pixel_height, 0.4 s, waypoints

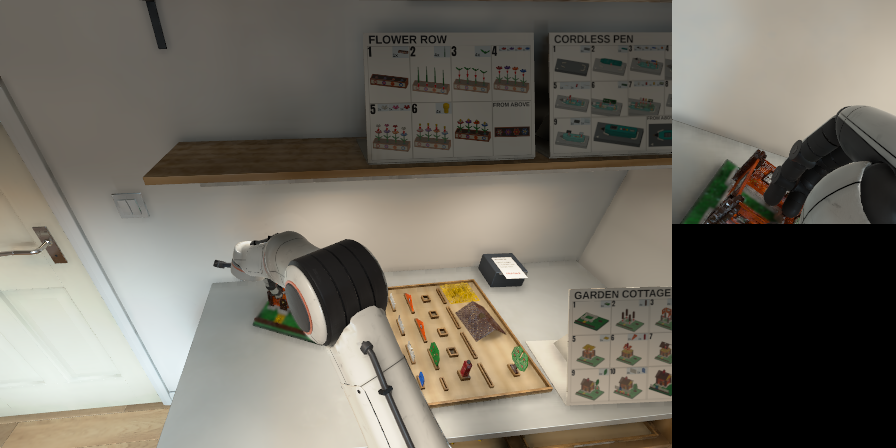R -173 712 719, 3 100 8, 28 -9 96, 14, tips 21 48 177, 34 84 178, 9 85 178, -14 58 94, -30 55 85. Base. Camera 823, 0 54 84, 100 0 0

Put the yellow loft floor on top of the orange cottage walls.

R281287116499501499504t500497500i500504500m500503500r500500500l500500500 B500499500
